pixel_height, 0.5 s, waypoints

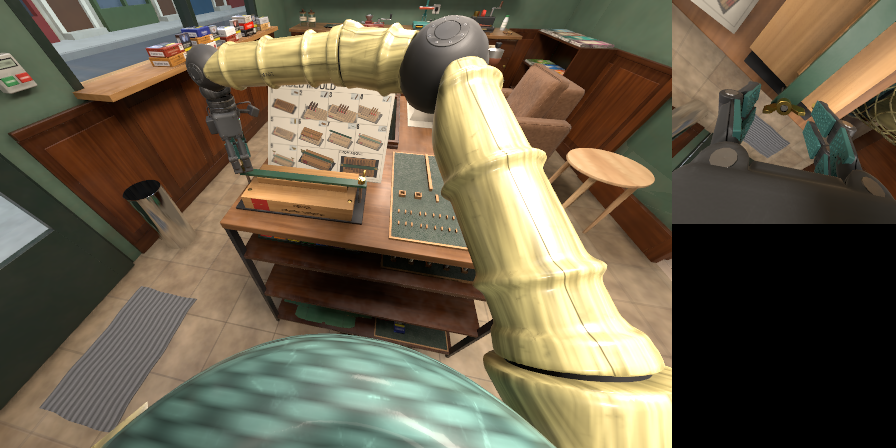R -281 370 588, 0 100 0, 33 0 -94, 68. Camera 492, 0 74 67, 100 0 0

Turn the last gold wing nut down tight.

R241159123500380500458
